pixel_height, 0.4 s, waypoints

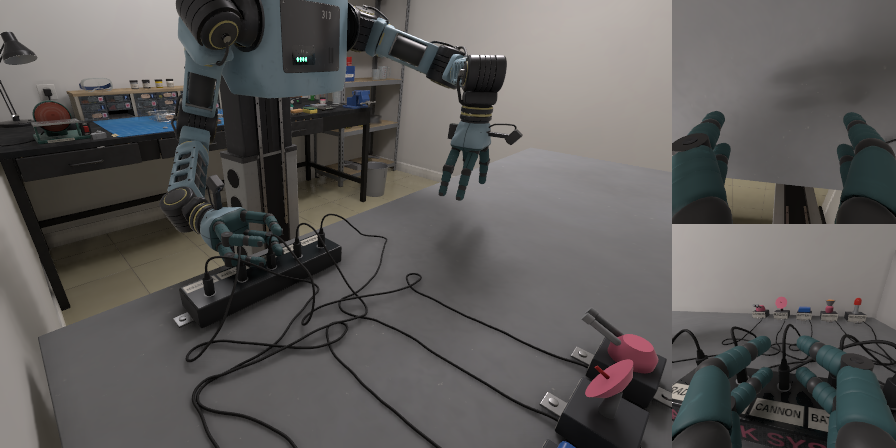R -108 277 494, 81 2 -58, -58 1 -81, 24, tips 19 -20 131, 19 20 131, -19 20 131, -19 -20 131. L 280 252 730, 0 100 0, -63 0 -77, 112, tips 19 66 131, 19 -66 131, -19 -66 131, -19 66 131. Base. Camera 349, 0 43 90, 100 -1 0

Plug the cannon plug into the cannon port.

R259236082499500500501t500499500i500500500m500501500r500500500 L463183097500500500500 B500500500
